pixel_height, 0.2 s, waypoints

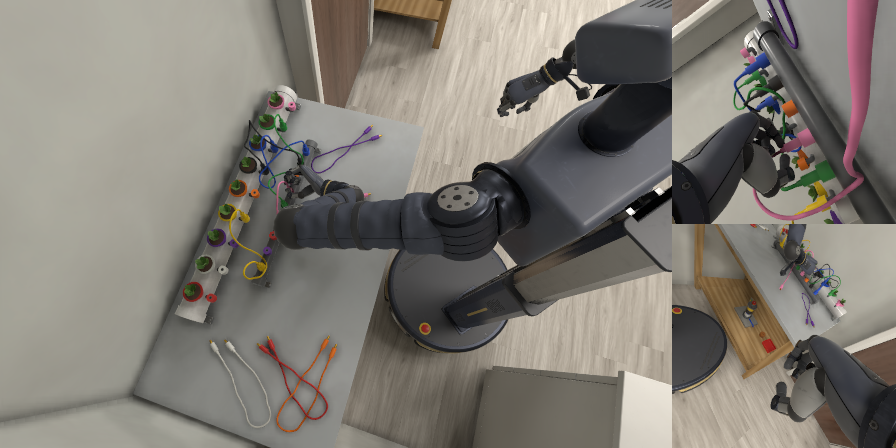R 474 966 677, 0 100 0, -98 0 -21, 12, tips 18 28 107, 18 66 108, 6 44 74, -10 41 66, -21 39 60. L -215 1010 473, -96 18 -21, 21 0 -98, 3, tips 17 -34 106, 18 -60 107, 6 -44 71, -10 -40 63, -21 -39 56. Base. Camera 1106, -5 94 33, 100 5 0

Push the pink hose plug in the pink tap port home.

R510113139500500500499t500500500i500500500m500500500r500500500l500500500 L282186096500500500505t500503501i499497501m500500502r500500502l500500501 B500500500
